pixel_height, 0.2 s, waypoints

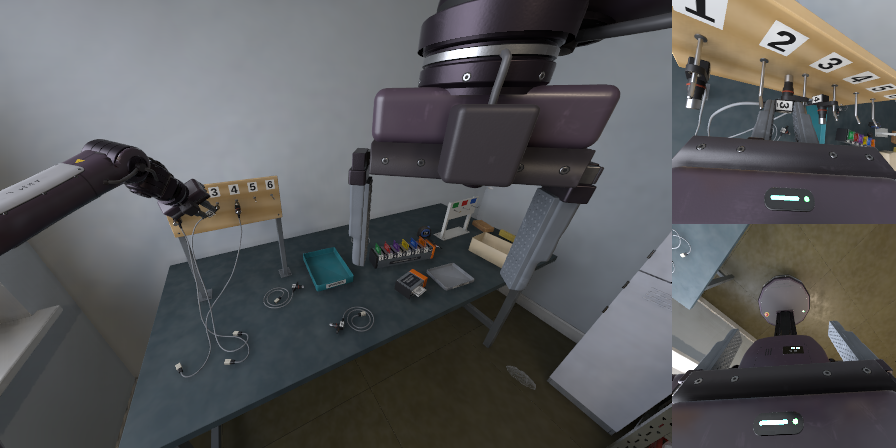R 81 114 149, 0 100 -1, 97 -1 -24, 110. L -401 302 631, 8 71 70, 79 -47 38, 23. Base. Camera 700, 0 48 88, 100 0 0

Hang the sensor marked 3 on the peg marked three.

R432258585 L206210398500500500515 B500500500
